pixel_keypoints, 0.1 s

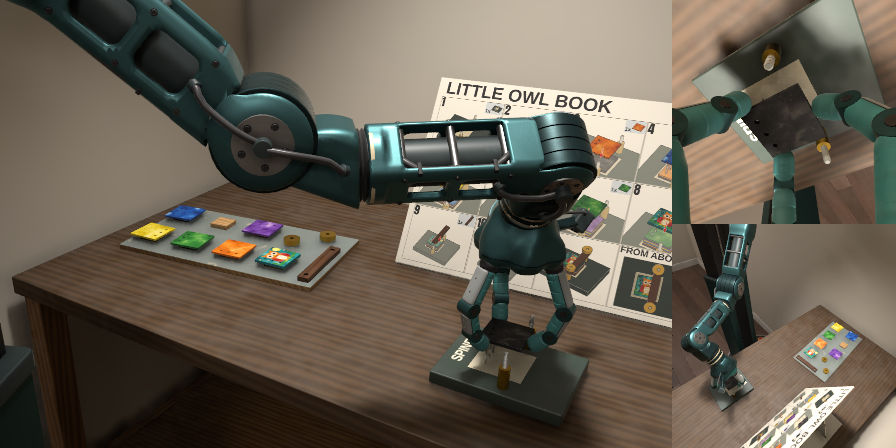R 195 121 800, -3 91 41, -2 41 -91, 54, tips 0 -37 152, 29 16 152, -31 18 152. Base. Camera 1330, 2 -92 -39

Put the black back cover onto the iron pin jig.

R682516502663639493674681510t500506499i500497499m506493498 B500500500
